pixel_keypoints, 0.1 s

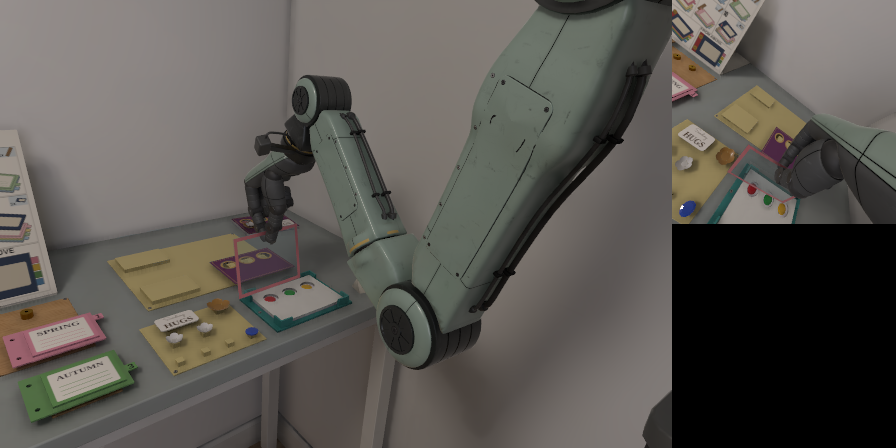R -116 18 831, 0 96 29, -65 -22 73, 0, tips 20 53 146, 22 69 148, 8 54 76, -13 52 68. Base. Camera 461, 8 -93 -37

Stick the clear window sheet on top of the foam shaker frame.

R456420484461525483455521483t501503499i500496499m500500500r500499500 B500500500
